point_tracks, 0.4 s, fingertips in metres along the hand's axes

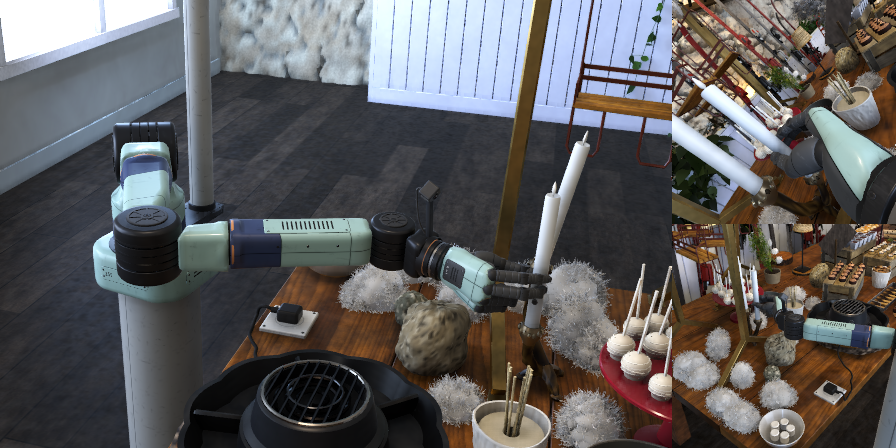R 298 84 1203, 99 15 8, 2 36 -93, 14, tips 20 34 124, 27 63 126, 9 63 125, -10 43 56, -22 42 51. Camera 747, 4 -91 -41
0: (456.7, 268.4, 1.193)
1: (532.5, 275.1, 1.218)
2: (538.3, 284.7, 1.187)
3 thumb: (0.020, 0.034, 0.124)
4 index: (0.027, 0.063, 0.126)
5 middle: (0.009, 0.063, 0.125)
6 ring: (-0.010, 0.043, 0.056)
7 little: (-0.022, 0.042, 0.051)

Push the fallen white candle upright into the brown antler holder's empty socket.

0: (454.4, 276.6, 1.198)
1: (531.5, 282.4, 1.217)
2: (535.0, 288.6, 1.198)
3 thumb: (0.020, 0.068, 0.107)
4 index: (0.020, 0.043, 0.118)
5 middle: (0.005, 0.047, 0.118)
6 ring: (-0.010, 0.044, 0.056)
7 little: (-0.021, 0.041, 0.051)
